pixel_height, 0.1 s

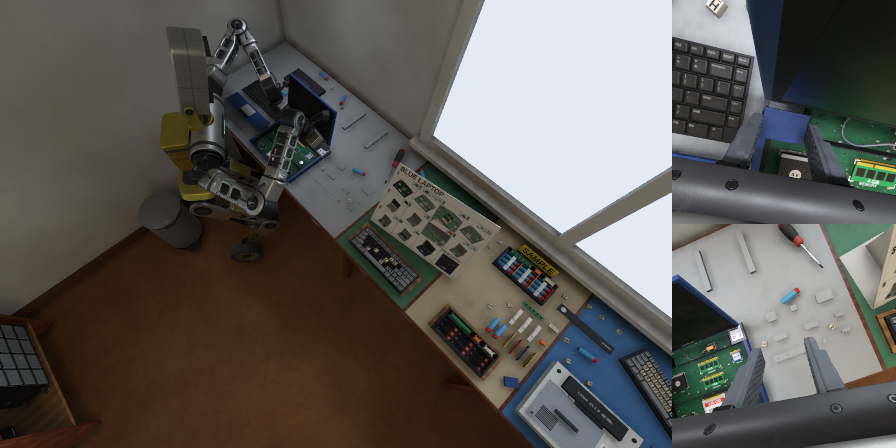R -72 954 763, 39 88 25, 54 0 -84, 44. L -279 1207 1141, 16 98 14, 66 0 -75, 46. Base. Camera 1268, -2 91 41, 100 2 0

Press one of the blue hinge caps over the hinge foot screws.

R322142313 L285115049499500501490 B500500500
